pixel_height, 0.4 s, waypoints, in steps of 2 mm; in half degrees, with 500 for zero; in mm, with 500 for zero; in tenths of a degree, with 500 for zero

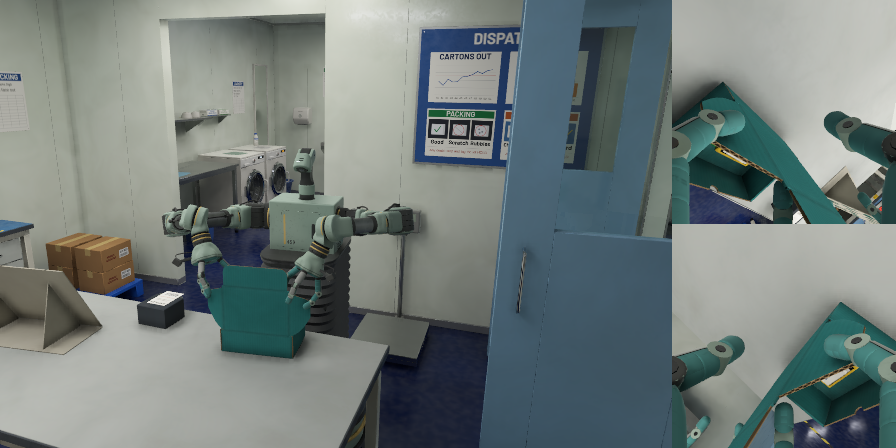R -366 606 1437, 31 86 -40, 25 34 91, 74, tips 0 -45 147, 40 22 147, -39 23 147. L -119 606 1380, -46 86 -23, -17 -34 -92, 75, tips 0 45 147, 39 -22 147, -39 -24 147. Base. Camera 1619, 0 26 97, 100 -1 0

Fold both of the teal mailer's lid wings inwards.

R222288505499551503499t500500500i499500500m500500500 L290295505499449497499t500500500i500499500m500502500 B500500500
